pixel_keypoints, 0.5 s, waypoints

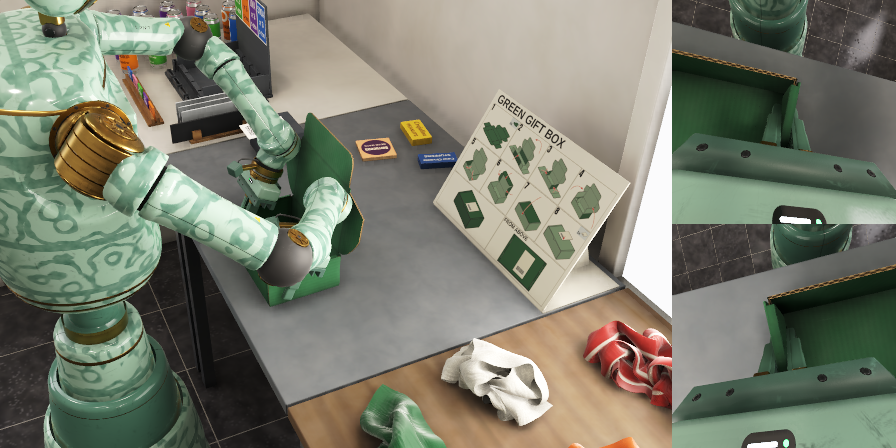R -98 132 1620, -40 84 37, -43 -53 73, 9. L -206 1 1789, -42 84 35, -43 -52 74, 9. Base. Camera 1903, -1 -81 -59

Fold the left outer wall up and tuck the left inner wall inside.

R475525500453603502448594498 L427442509404507507407515509 B500500500
